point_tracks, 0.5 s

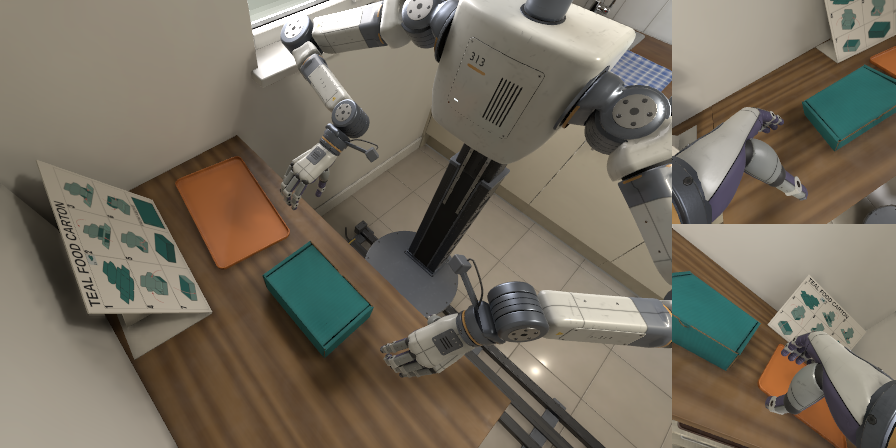R -76 -66 861, -24 67 71, -71 38 -59, 70, tips 15 4 124, 21 89 126, 4 89 126, -12 89 122, -28 92 108. L 147 220 669, -15 25 96, 83 -49 26, 96, tips 15 12 123, 21 -106 124, 4 -106 125, -13 -107 122, -28 -105 102. Base. Camera 1724, 4 -54 -84
0: (314.5, 159.5, 0.776)
1: (318.3, 191.4, 0.887)
2: (291.5, 203.2, 0.834)
3: (0.015, 0.004, 0.124)
4: (0.021, 0.089, 0.126)
5: (0.004, 0.089, 0.126)
6: (-0.012, 0.089, 0.122)
7: (-0.028, 0.092, 0.108)
10: (435.7, 338.6, 0.554)
11: (431.5, 317.7, 0.684)
12: (386.1, 351.4, 0.654)
13: (0.015, 0.012, 0.123)
14: (0.021, -0.106, 0.124)
15: (0.004, -0.106, 0.125)
16: (-0.013, -0.107, 0.122)
17: (-0.028, -0.105, 0.102)
base: (0.000, 0.000, 0.000)

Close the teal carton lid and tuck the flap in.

done
